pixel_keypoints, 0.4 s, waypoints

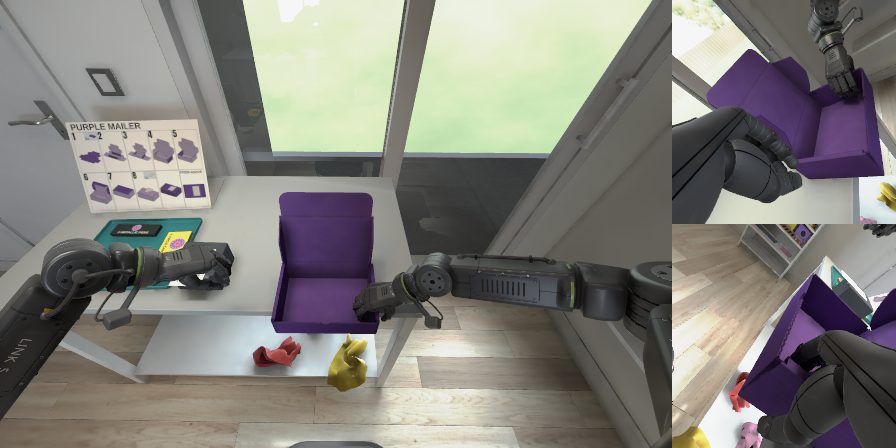R 88 223 605, -5 71 70, -100 -8 1, 39, tips 12 13 104, 17 65 105, 3 65 105, -11 66 102, -23 67 92. L -225 114 492, 21 59 78, -81 56 -20, 3, tips 13 -32 104, 18 -47 105, 3 -48 105, -11 -47 102, -23 -50 92. Base. Head 0 45. Camera 1416, 0 -71 -71

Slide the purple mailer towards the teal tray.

R544599500546639501525637501t500506500i500494500m500494500r500493500l500495500 L340540498380591500387583498t500500500i500500501m500499501r500500500l500500500 B500500500 E500500
